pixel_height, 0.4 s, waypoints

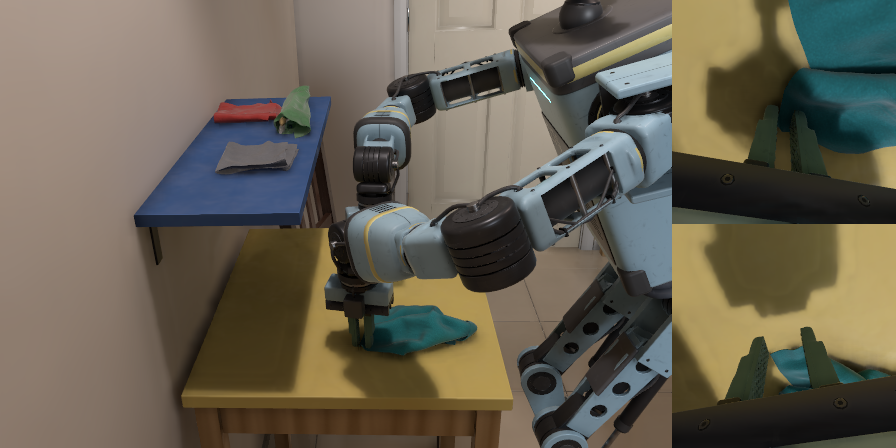R 49 653 1142, -1 99 -16, 100 3 7, 33. L 16 701 968, 3 100 3, 96 -2 -28, 13. Base. Camera 715, -2 44 90, 100 5 0

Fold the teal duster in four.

R374265063 L365340011500501500492 B500500500
